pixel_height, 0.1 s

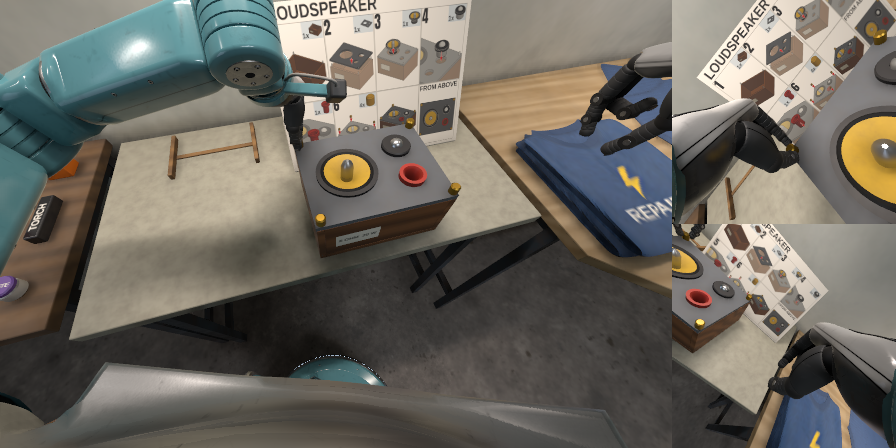R 348 210 260, 1 100 0, -27 0 96, 10, tips 15 29 124, 15 65 125, 6 44 75. L -69 292 356, 0 100 -1, 1 -1 -100, 4, tips 15 -32 124, 16 -59 126, 7 -44 64. Base. Camera 426, 0 86 51, 100 0 0

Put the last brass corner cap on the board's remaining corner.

R601135216500500500499t500500500i500500500m500500500 L297136134500500500501t500501500i500499500m500500500 B500500500
